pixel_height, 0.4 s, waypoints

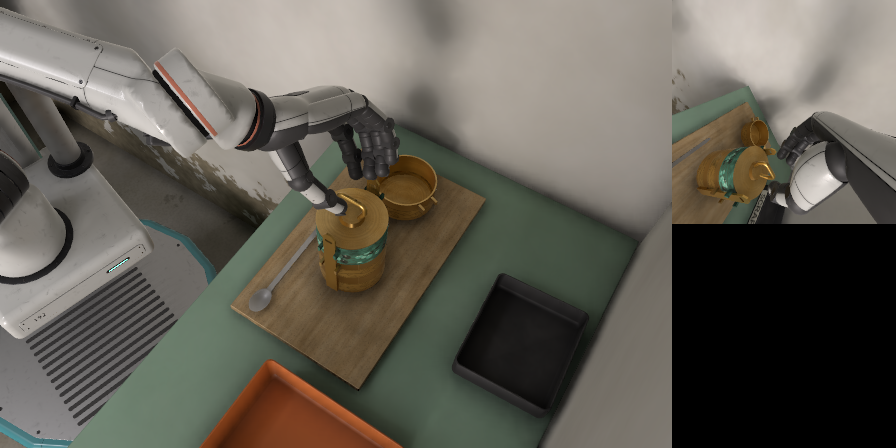R -2 680 493, 45 87 -22, 45 0 89, 42, tips 21 35 176, 30 98 178, 6 98 178, -17 98 173, -39 102 155. Base. Camera 908, -2 84 54, 100 3 0

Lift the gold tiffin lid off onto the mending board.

R349194207500501500490t500504500i500494500m500495500r500493500l500493500 B500500500
